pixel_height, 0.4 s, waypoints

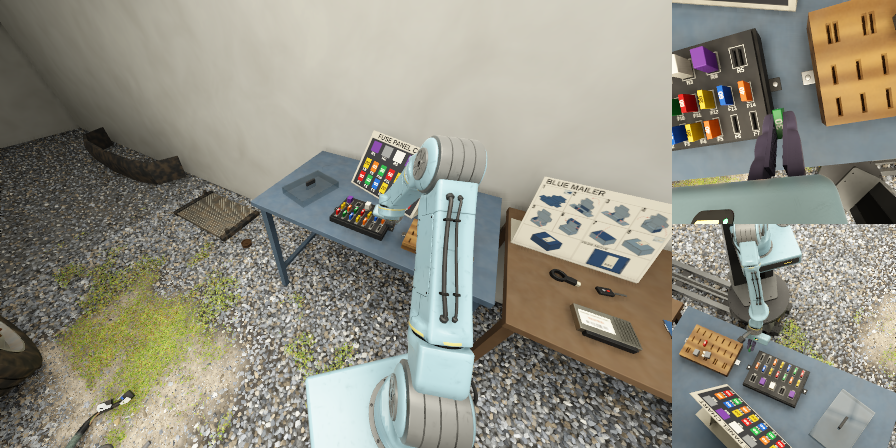R 236 606 667, 29 82 49, 86 0 -50, 7. Base. Head -12 43. Camera 713, 0 68 73, 100 0 0

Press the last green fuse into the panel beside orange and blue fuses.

R375216097500500501493 B500500500 E501500
